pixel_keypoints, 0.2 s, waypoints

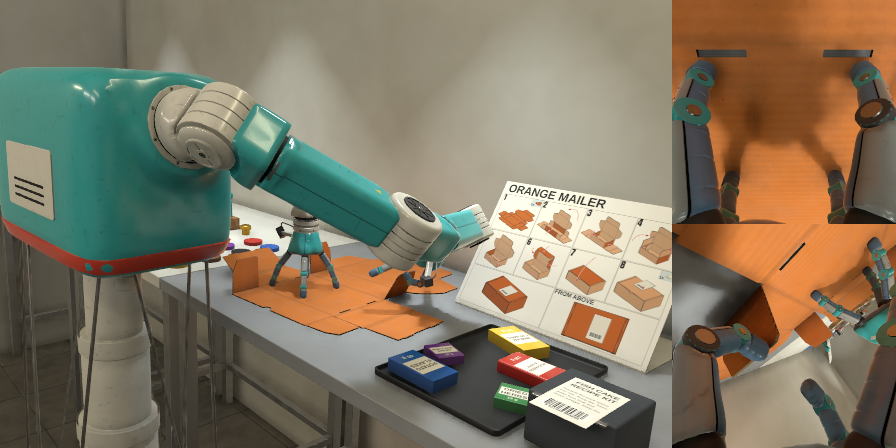R 139 92 1318, -58 41 71, -38 -90 20, 41, tips 0 -25 109, 96 0 108, 0 30 111, -96 0 109. L -73 138 1396, -3 98 22, -1 -22 98, 126, tips 0 73 123, 74 0 122, 0 -74 123, -73 0 123. Base. Camera 448, 4 -98 -21

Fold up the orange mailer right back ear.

R585523507561576511547536514t500495504i500500500m500500500r500500501 L469519501469580499467609505t500497502i491500504m500508503r500500500
